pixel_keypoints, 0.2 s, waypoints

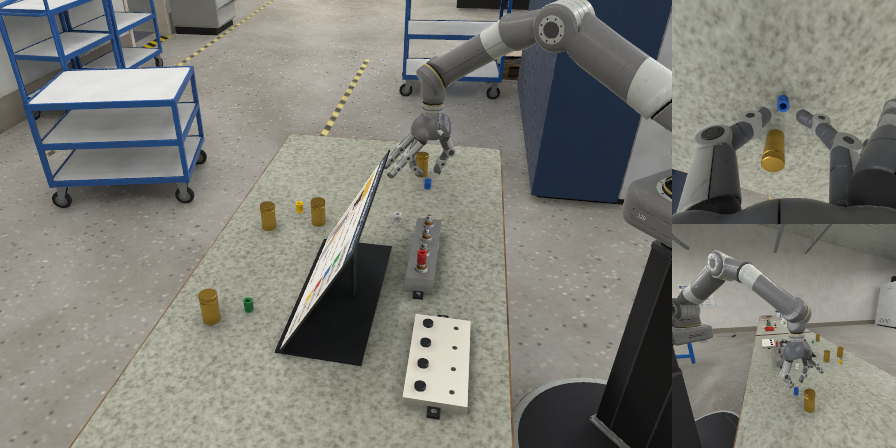R 274 -166 1722, 2 85 53, -97 14 -19, 33, tips 0 -29 175, 30 125 157, 0 27 178, -30 124 157. Base. Camera 854, -2 -84 -54

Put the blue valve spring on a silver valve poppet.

R593366505600420505580424504t500500500i500500500m500500500r500500500 B499500500
